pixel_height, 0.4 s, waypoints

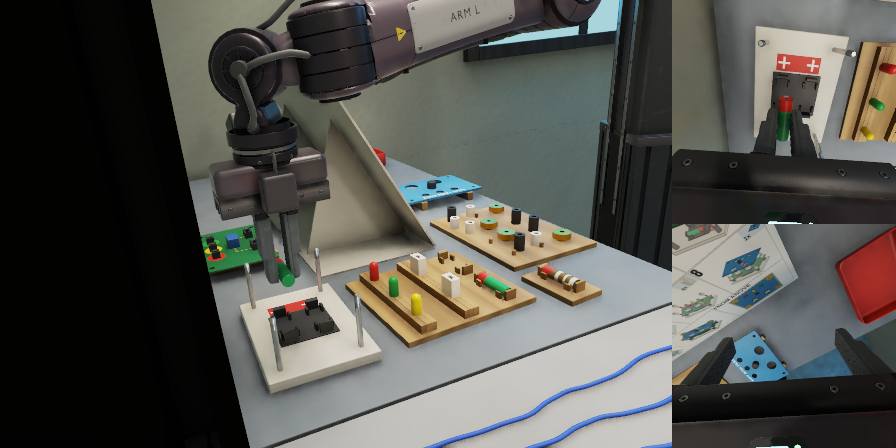R 15 110 1053, 0 100 0, 10 0 99, 110. L -79 229 484, 0 100 0, 93 0 36, 13. Base. Camera 322, -3 36 93, 100 9 0

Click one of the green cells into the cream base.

R347089212500500500500 L279289067501500501487 B500500500
